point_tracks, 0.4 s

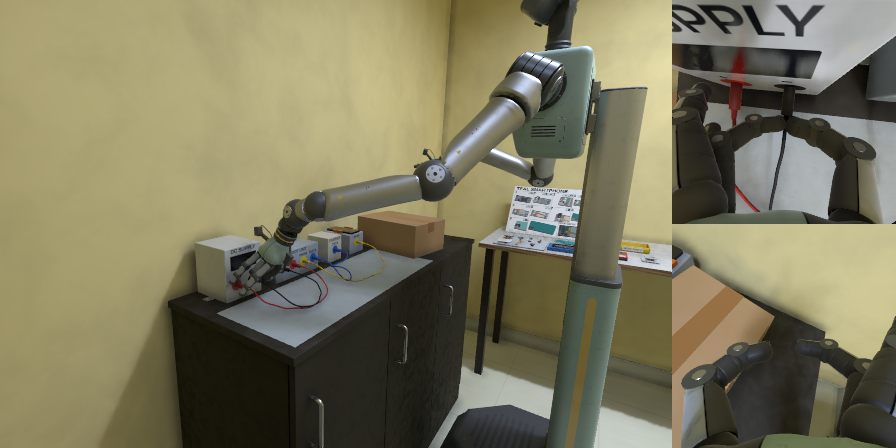R 359 -197 1648, -70 47 54, 26 -54 80, 21, tips 0 -20 129, 23 102 129, 0 18 131, -23 103 129. L -214 162 1020, -49 81 33, 55 0 84, 0, tips 0 11 130, 23 -78 145, 0 -6 132, -23 -78 145. Base. Camera 1270, 1 -98 -20
0: (436.5, 165.0, 1.584)
1: (413.6, 181.7, 1.632)
2: (414.3, 177.7, 1.665)
3: (0.000, -0.020, 0.129)
4: (0.023, 0.102, 0.129)
5: (0.000, 0.018, 0.131)
6: (-0.023, 0.103, 0.129)
10: (277.6, 247.0, 0.981)
11: (261.4, 280.0, 1.028)
12: (256.2, 281.0, 1.011)
13: (0.000, 0.011, 0.130)
14: (0.023, -0.078, 0.145)
15: (0.000, -0.006, 0.132)
16: (-0.023, -0.078, 0.145)
base: (0.000, 0.000, 0.000)

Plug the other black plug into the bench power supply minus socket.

0: (436.3, 165.1, 1.584)
1: (413.5, 181.8, 1.632)
2: (414.2, 177.7, 1.665)
4: (0.023, 0.102, 0.130)
6: (-0.023, 0.102, 0.129)
10: (276.7, 246.2, 0.983)
11: (260.3, 278.9, 1.031)
12: (255.1, 279.9, 1.014)
13: (0.000, -0.011, 0.112)
14: (0.023, -0.077, 0.145)
15: (0.000, 0.027, 0.100)
16: (-0.023, -0.077, 0.145)
